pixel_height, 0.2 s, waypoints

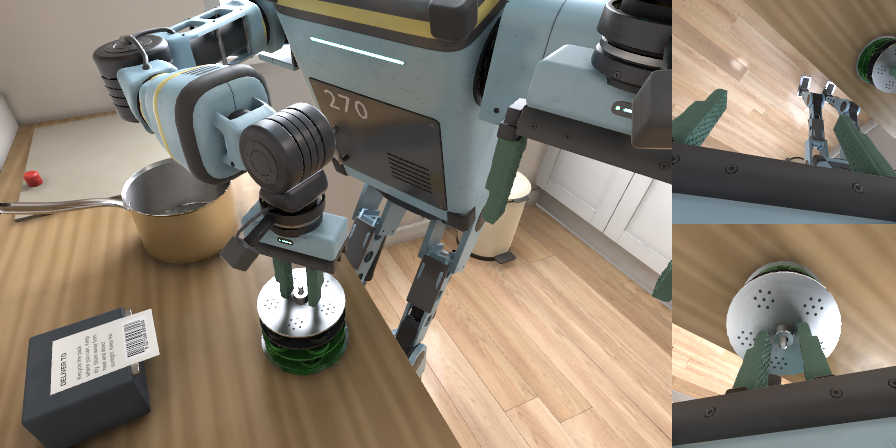R -49 409 358, 0 100 0, -93 0 36, 28. L 172 203 226, 0 100 0, -74 0 67, 110. Base. Camera 506, -1 64 77, 100 1 0

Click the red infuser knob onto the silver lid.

R295278117501500500500 L575238303500500500500 B500500500
